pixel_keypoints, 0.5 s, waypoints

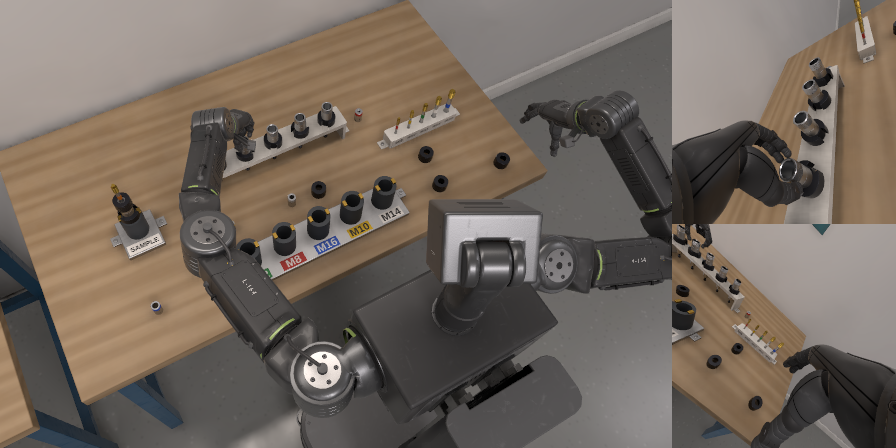R 439 -191 1262, -5 46 89, -48 -79 38, 81, tips 13 -11 103, 20 89 104, 5 90 105, -8 34 56, -18 32 51. L -219 -197 1384, -5 46 89, -28 85 -45, 32, tips 12 -18 105, 20 -61 105, 5 -63 105, -8 -34 56, -18 -33 50. Base. Camera 1284, 5 -45 -89

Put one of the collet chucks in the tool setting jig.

R723313500t500500500i500500500m500500500r500500500l500500500 L403337517405393518411373514t500497499i500508500m500508500r500500500l500501499 B500500500
